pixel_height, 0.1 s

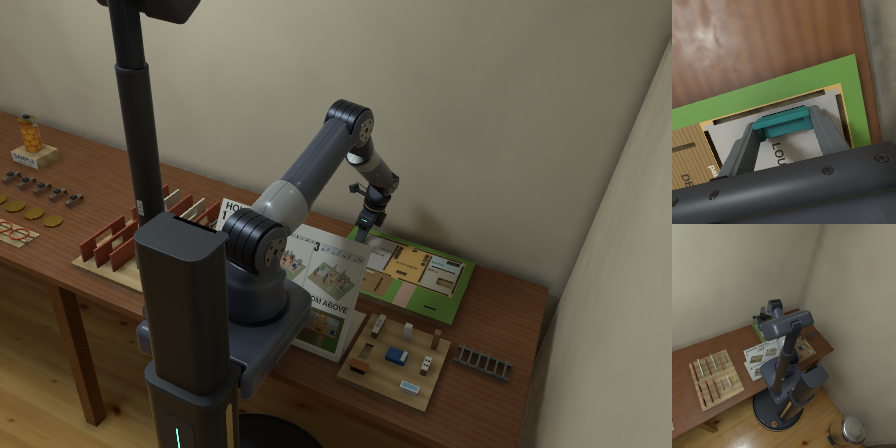R 160 1029 1402, -19 98 9, 41 0 91, 55. Base. Camera 1062, 5 57 82, 100 -8 0

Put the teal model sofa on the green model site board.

R360237028500500500490 B500500500
